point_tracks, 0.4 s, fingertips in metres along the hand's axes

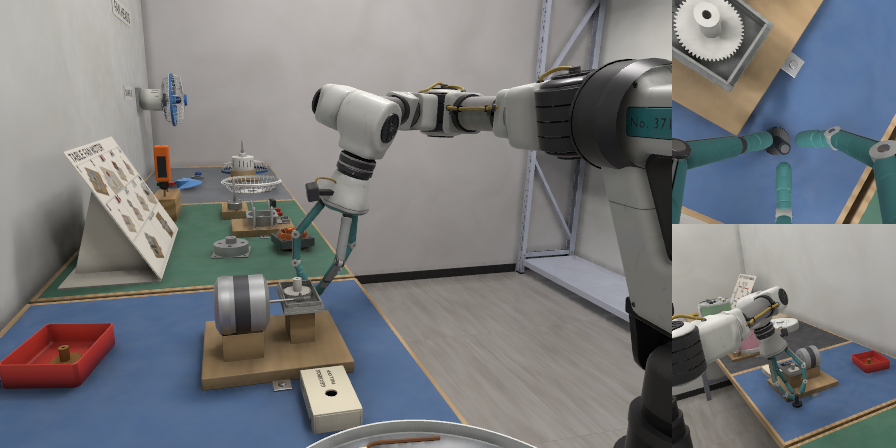R -35 103 842, -31 90 30, -27 -39 88, 25, tips 0 -19 199, 16 9 200, -16 9 199. Camera 357, 0 -97 -24
0: (336.3, 219.5, 0.805)
1: (318.1, 289.0, 0.822)
2: (312.0, 276.1, 0.861)
3 thumb: (0.000, -0.019, 0.199)
4 index: (0.016, 0.009, 0.200)
5 middle: (-0.016, 0.009, 0.199)

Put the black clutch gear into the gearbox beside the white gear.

0: (335.1, 227.3, 0.809)
1: (316.8, 296.2, 0.826)
2: (310.9, 283.3, 0.864)
3 thumb: (0.000, -0.018, 0.199)
4 index: (0.015, 0.008, 0.200)
5 middle: (-0.015, 0.009, 0.199)
